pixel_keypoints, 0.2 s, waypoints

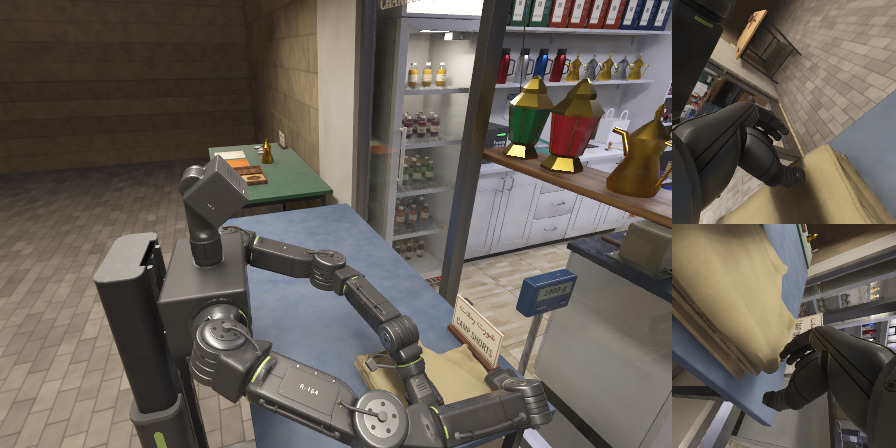R 393 412 847, 43 70 57, -27 -50 82, 48, tips 12 9 105, 18 70 105, 3 69 105, -11 70 102, -23 71 92. L 187 439 788, 14 88 45, -37 -38 85, 48, tips 12 -9 104, 18 -69 105, 3 -70 105, -11 -70 102, -23 -71 91. Base. Camera 835, 0 -90 -43

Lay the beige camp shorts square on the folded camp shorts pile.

R658712486677771482656728490t500499500i500500500m500500500r500500500l500500500 L583727490574763494594805487t500500500i500499500m500500500r500500500l500500500 B500500500
